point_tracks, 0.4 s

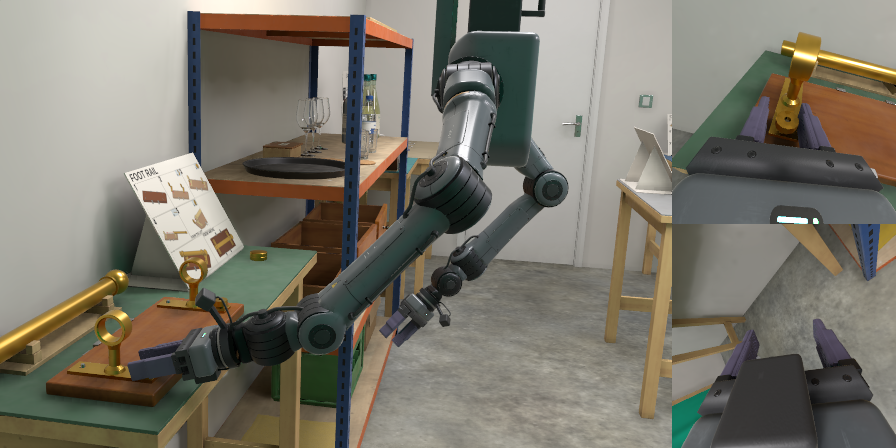R 151 302 1978, -70 71 2, 44 40 80, 79. L -303 219 1155, -97 21 11, 7 -21 98, 42. Base. Camera 1367, 3 -98 -21
0: (422.4, 303.6, 1.976)
1: (383.9, 329.9, 1.939)
2: (397.7, 340.3, 2.018)
10: (214.8, 347.8, 1.141)
11: (148.2, 355.0, 1.185)
12: (135.6, 370.5, 1.125)
base: (0.000, 0.000, 0.000)

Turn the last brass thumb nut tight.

0: (422.8, 303.7, 1.975)
1: (384.4, 330.1, 1.938)
2: (398.2, 340.4, 2.017)
10: (219.5, 335.7, 1.180)
11: (146.4, 353.6, 1.188)
12: (146.1, 368.0, 1.133)
